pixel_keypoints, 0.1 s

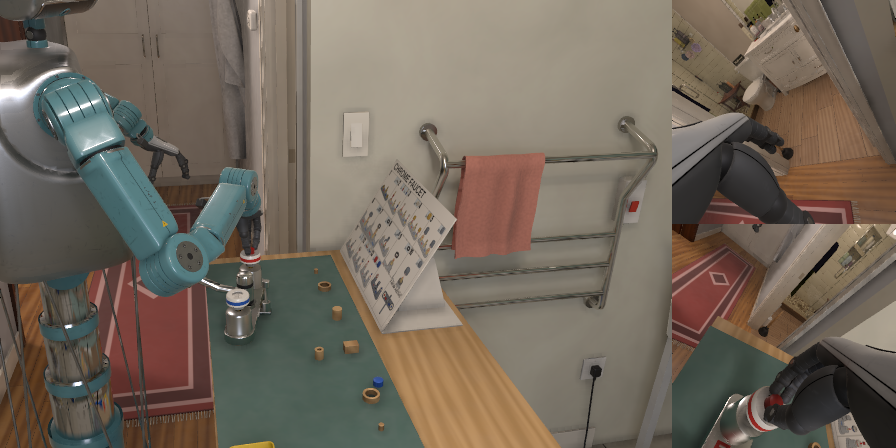R -204 53 1526, -1 91 40, 16 -40 90, 12, tips 15 33 125, 24 60 126, 6 61 125. L -479 -128 1850, -2 92 39, -71 27 -66, 96, tips 15 12 123, 21 -106 124, 4 -106 125. Base. Camera 780, 2 -92 -39

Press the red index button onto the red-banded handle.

R411461500411535502415529498t500500500 L329371500 B500500500
